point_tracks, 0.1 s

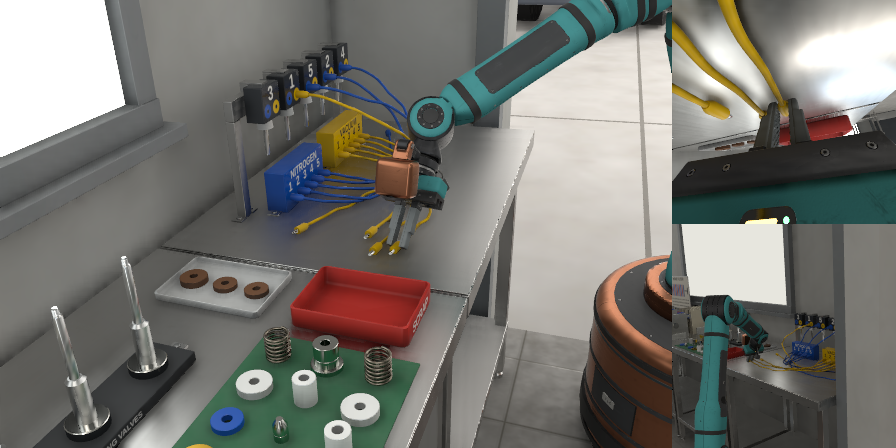R 111 30 1144, -28 95 -15, 86 18 -47, 13. Camera 1349, -6 -90 -44
0: (415.1, 176.4, 1.162)
1: (389.1, 238.0, 1.152)
2: (405.9, 241.5, 1.136)

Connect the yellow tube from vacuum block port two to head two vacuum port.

0: (418.2, 167.4, 1.155)
1: (394.5, 229.7, 1.142)
2: (404.7, 231.9, 1.133)
